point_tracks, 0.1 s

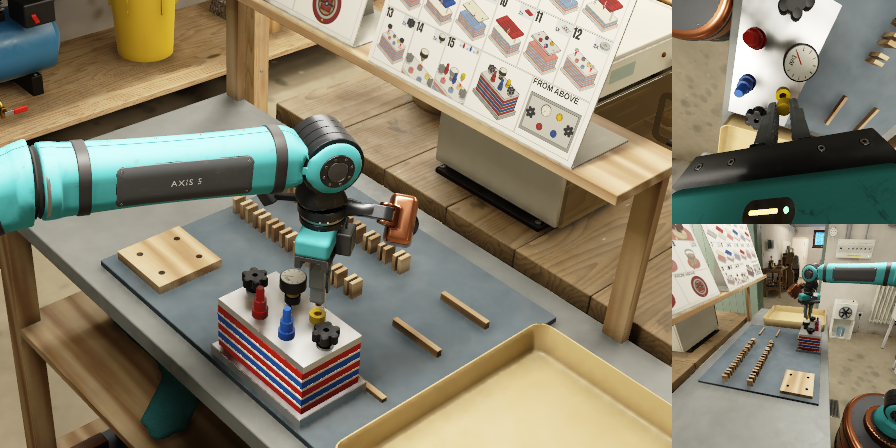R -23 92 1586, -4 82 57, 25 -55 80, 16. Base. Camera 1146, 5 -82 -56
0: (321.4, 218.7, 1.518)
1: (315.4, 295.9, 1.572)
2: (322.2, 280.8, 1.601)
base: (0.000, 0.000, 0.000)

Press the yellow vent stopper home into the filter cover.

0: (322.2, 224.0, 1.522)
1: (316.6, 297.7, 1.582)
2: (320.5, 289.4, 1.598)
